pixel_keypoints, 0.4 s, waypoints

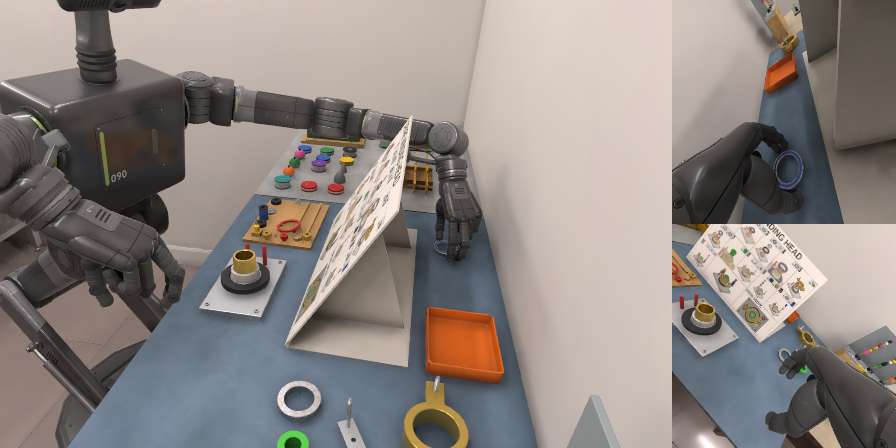R -247 89 573, -3 87 49, 99 -2 10, 57, tips 15 11 124, 24 82 126, 6 83 125, -10 41 66, -21 39 60. L 236 44 981, -3 87 48, -17 -48 86, 67, tips 15 -6 124, 24 -87 125, 6 -87 125, -10 -40 66, -22 -39 60. Base. Camera 533, 3 -87 -50

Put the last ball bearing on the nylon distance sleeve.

R283478500268607500335603501t500500500i500500500m500500500r500500500l500500500 L618455502603517497616545507t500494500i500505500m500505500r500500500l500500500 B500500500
